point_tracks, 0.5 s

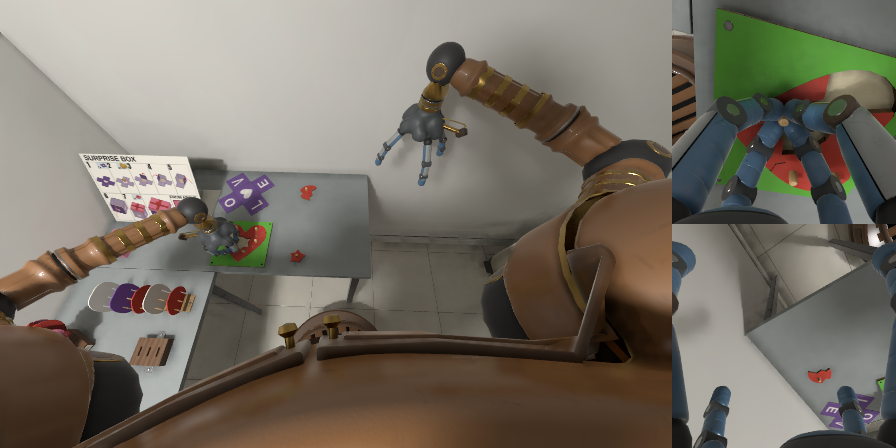R 251 -230 762, 0 49 87, -98 17 -10, 195, tips 0 -110 179, 109 0 179, 0 109 179, -109 0 179. L -433 95 924, 0 48 88, -84 -48 26, 8, tips 0 14 179, 14 0 179, 0 -14 179, -13 0 179. Base. Camera 1686, 0 -48 -88
0: (420.6, 124.7, 0.657)
1: (438.4, 150.9, 0.773)
2: (378.3, 159.8, 0.752)
3: (0.000, -0.110, 0.179)
4: (0.109, 0.000, 0.179)
5: (0.000, 0.109, 0.179)
6: (-0.109, 0.000, 0.179)
10: (216.6, 233.3, 0.819)
11: (227.7, 244.4, 0.928)
12: (232.5, 247.8, 0.920)
13: (0.000, 0.014, 0.179)
14: (0.014, 0.000, 0.179)
15: (0.000, -0.014, 0.179)
16: (-0.013, 0.000, 0.179)
base: (0.000, 0.000, 0.000)

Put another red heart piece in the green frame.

10: (216.6, 233.3, 0.819)
11: (226.2, 243.3, 0.930)
12: (234.0, 248.9, 0.918)
13: (0.000, 0.021, 0.179)
14: (0.023, 0.000, 0.179)
15: (0.000, -0.025, 0.179)
16: (-0.025, 0.000, 0.179)
